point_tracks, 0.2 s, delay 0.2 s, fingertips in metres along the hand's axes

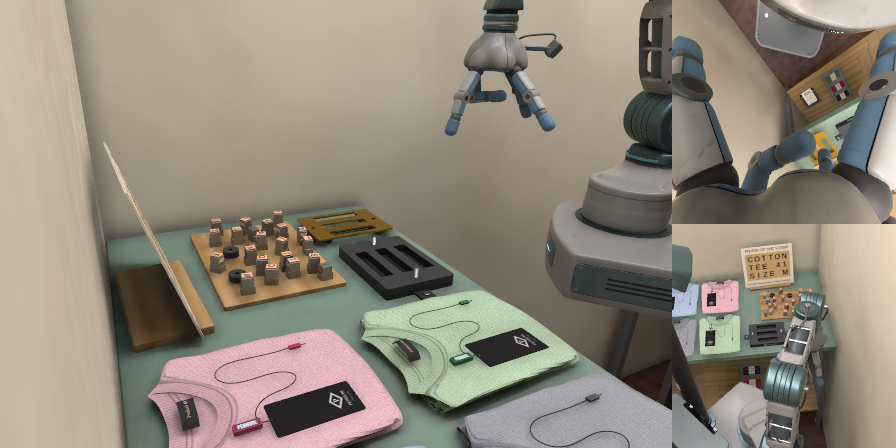R 284 -191 922, -3 93 37, -83 19 -53, 160, tips 0 -119 142, 126 0 136, 0 93 158, 23 0 98. Base. Camera 353, 2 -93 -37
0: (495.0, 54.4, 0.877)
1: (515.7, 117.9, 0.970)
2: (452.1, 125.7, 0.874)
3 thumb: (0.000, -0.119, 0.142)
4 index: (0.126, 0.000, 0.136)
5 middle: (0.000, 0.093, 0.158)
6 ring: (0.023, 0.000, 0.098)
base: (0.000, 0.000, 0.000)

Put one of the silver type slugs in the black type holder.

0: (495.0, 54.4, 0.877)
1: (515.7, 118.0, 0.970)
2: (452.1, 125.7, 0.874)
3 thumb: (0.000, -0.119, 0.143)
base: (0.030, 0.003, 0.241)
